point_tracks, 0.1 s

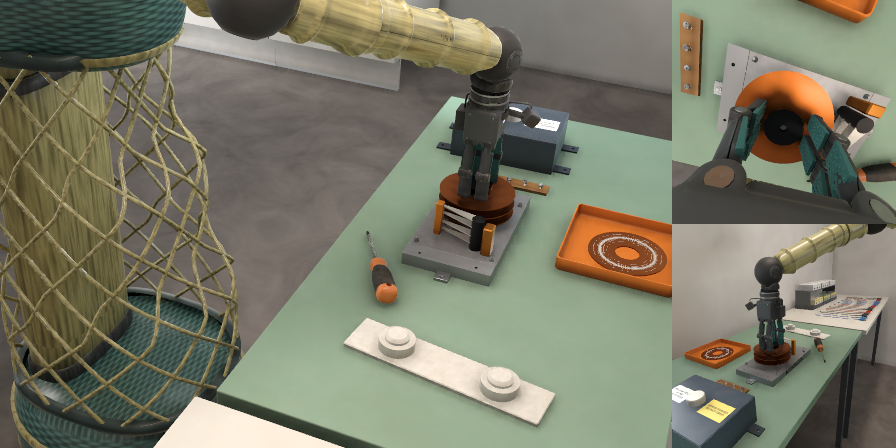R 244 -75 1581, -3 84 55, -39 49 -78, 56. Camera 1701, 3 -84 -54
0: (485.7, 116.0, 1.515)
1: (483.4, 169.2, 1.610)
2: (471.4, 189.5, 1.551)

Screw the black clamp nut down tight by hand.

0: (486.0, 115.7, 1.515)
1: (474.8, 167.9, 1.612)
2: (480.6, 190.4, 1.548)
